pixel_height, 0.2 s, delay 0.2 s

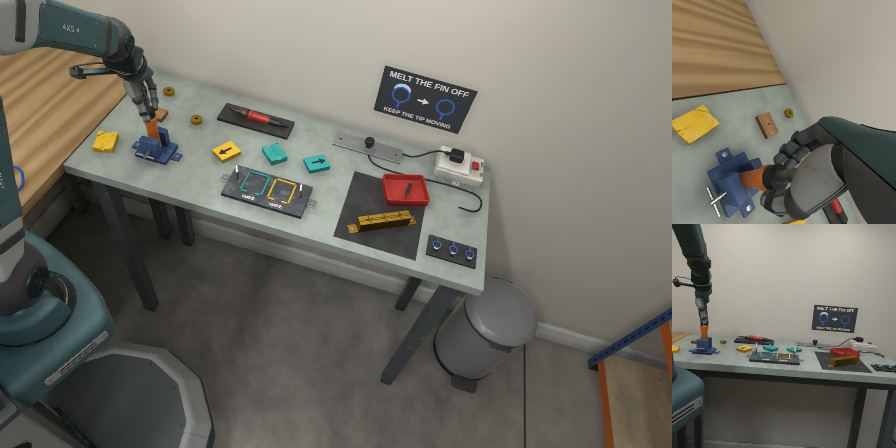R -327 728 834, 15 98 -16, -8 17 98, 33, tips 15 23 125, 24 71 126, 6 71 125. Base. Camera 860, 11 79 60, 99 -14 0

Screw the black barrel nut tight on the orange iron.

R147109131500488495489t501507498i500493498m500488499
